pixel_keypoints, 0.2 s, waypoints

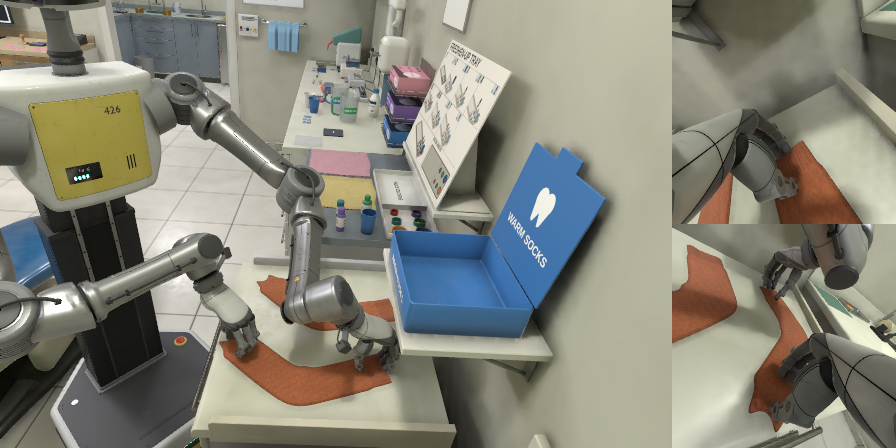R -225 268 946, -8 85 52, 82 35 -46, 38, tips 14 24 134, 25 78 135, 6 78 135, -11 78 131. L 84 316 914, -7 85 53, -96 9 -26, 38, tips 14 -23 135, 25 -78 135, 6 -78 135, -11 -78 131. Base. Camera 1562, 8 -85 -52

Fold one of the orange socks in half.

R400614503393662505412682502t500500500i500499500 L543653504522713501549706503t500500499i500500500m500500500r500500500 B500500500
